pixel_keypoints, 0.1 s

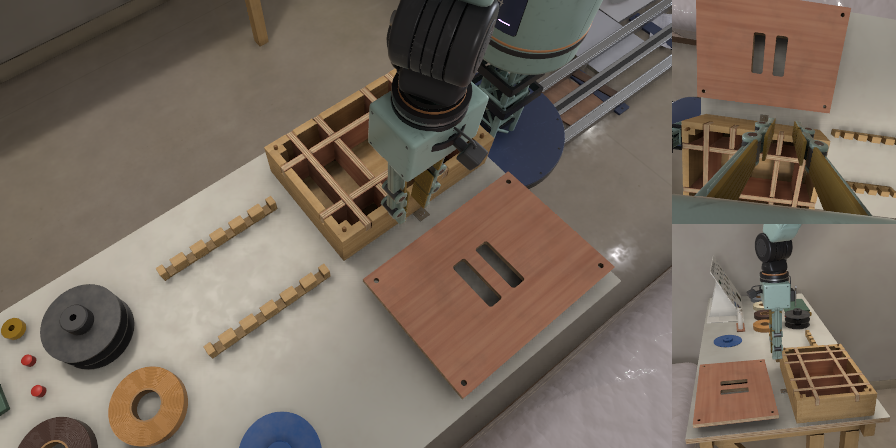R 116 -36 804, 3 45 89, -80 54 -24, 36. Camera 1659, -4 -45 -89

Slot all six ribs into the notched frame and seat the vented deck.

R613426480614473482587503482
